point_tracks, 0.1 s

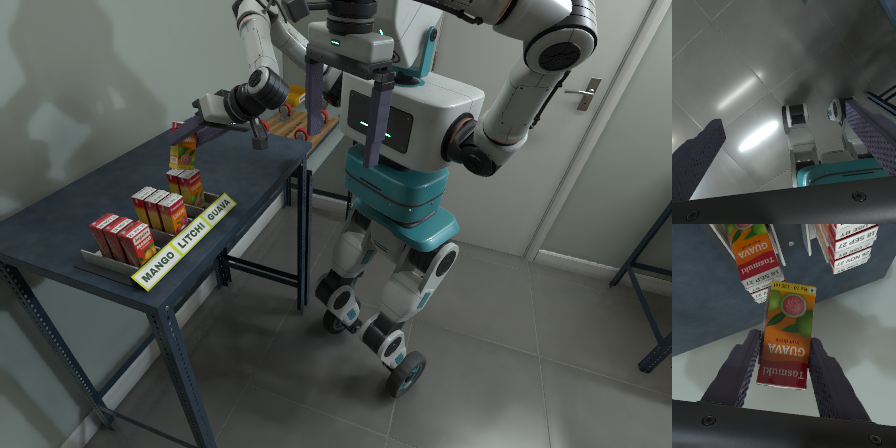R -338 -190 831, -81 26 52, -51 10 -85, 49. L 8 -134 602, -7 79 61, -66 -49 57, 128. Base. Camera 573, 6 -79 -61
0: (219.9, 117.4, 0.769)
1: (197.9, 140.4, 0.861)
2: (171.6, 137.6, 0.802)
10: (345.8, 63.9, 0.529)
11: (311.4, 125.7, 0.644)
12: (372.1, 159.0, 0.560)
base: (0.000, 0.000, 0.000)

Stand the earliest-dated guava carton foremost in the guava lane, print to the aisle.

0: (231.8, 128.6, 0.774)
1: (205.8, 144.9, 0.863)
2: (183.8, 149.5, 0.806)
10: (345.5, 64.0, 0.529)
11: (311.2, 125.7, 0.644)
12: (371.7, 159.0, 0.560)
